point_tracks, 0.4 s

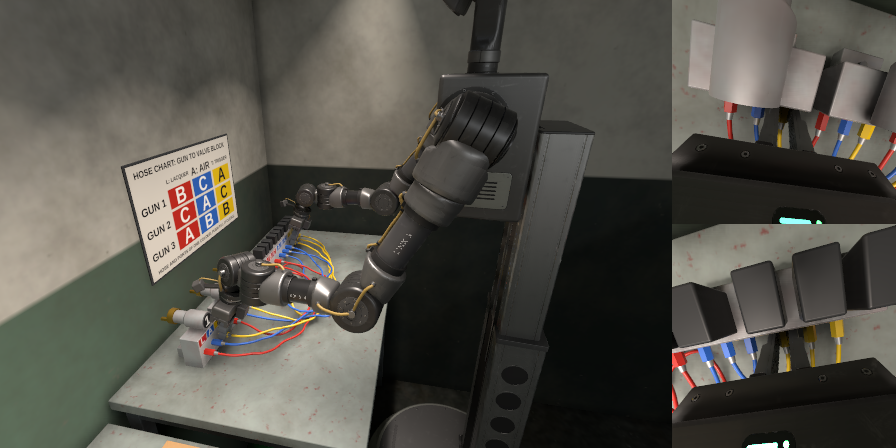R -172 68 1418, -29 85 43, 21 -39 90, 15. L -292 283 919, -29 85 44, 21 -39 90, 15. Base. Camera 1512, -2 -92 -39
0: (299.8, 214.1, 1.366)
1: (291.0, 241.6, 1.402)
2: (293.7, 237.9, 1.434)
10: (231.0, 296.0, 0.867)
11: (227.0, 326.5, 0.935)
12: (220.4, 335.2, 0.904)
base: (0.000, 0.000, 0.000)

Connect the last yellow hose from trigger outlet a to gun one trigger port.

0: (299.5, 214.0, 1.366)
1: (290.1, 242.3, 1.395)
2: (294.0, 237.0, 1.440)
10: (230.9, 296.5, 0.867)
11: (228.5, 325.2, 0.941)
12: (219.0, 337.8, 0.897)
